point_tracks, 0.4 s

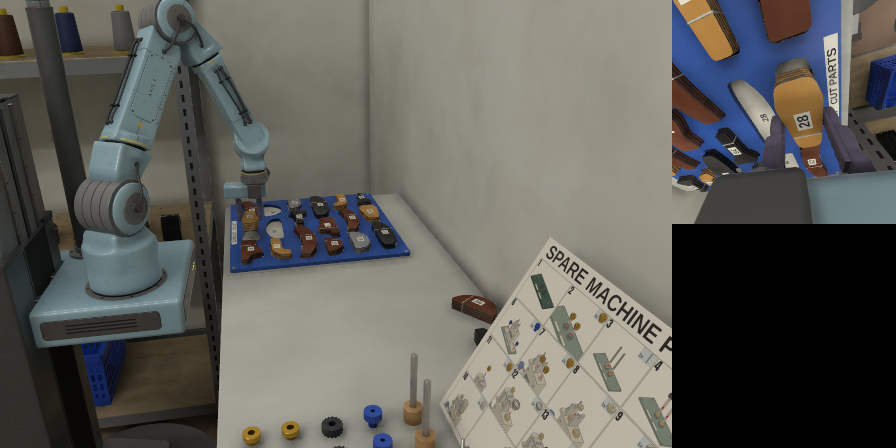R -201 -23 1481, 3 93 37, -100 5 -6, 38. Base. Camera 1367, -3 -93 -37
0: (252.8, 168.9, 1.436)
1: (267.7, 213.5, 1.482)
2: (245.1, 214.7, 1.479)
base: (0.000, 0.000, 0.000)

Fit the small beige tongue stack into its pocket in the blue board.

0: (253.3, 174.0, 1.442)
1: (266.6, 218.4, 1.487)
2: (247.2, 219.4, 1.484)
